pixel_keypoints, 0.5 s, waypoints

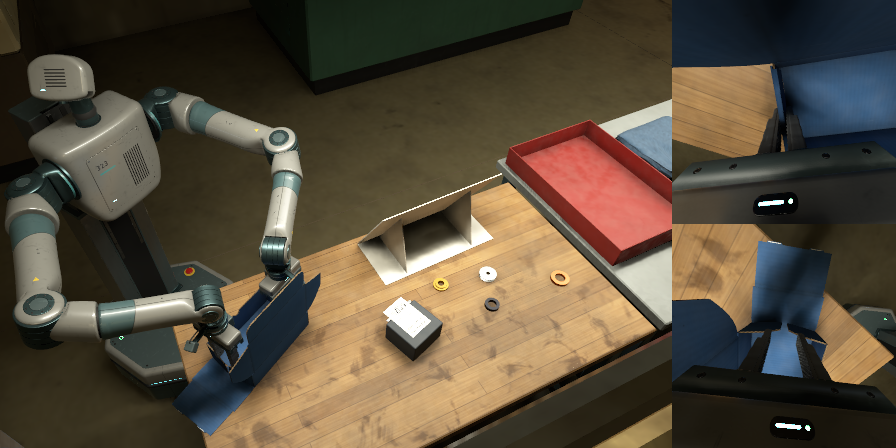R -291 358 1386, 2 67 74, -81 -42 41, 47. L -150 241 1551, 3 66 75, -58 63 -52, 9. Base. Camera 1348, -3 -67 -74

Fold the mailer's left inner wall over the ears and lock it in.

R384668507402712506382690508 L445585503447623504451616501 B500500499
